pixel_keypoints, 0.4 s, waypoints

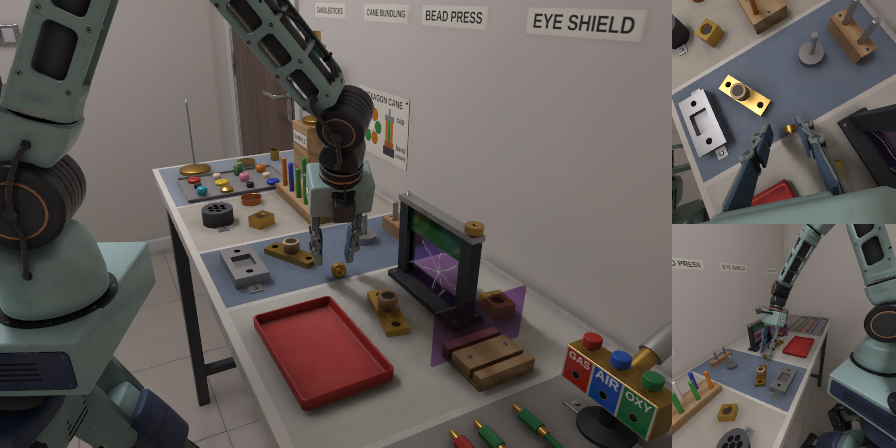R -4 47 881, -6 67 74, 99 -8 15, 42. Base. Camera 461, -1 -91 -41

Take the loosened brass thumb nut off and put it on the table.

R495440561479539511513534511 B500500500
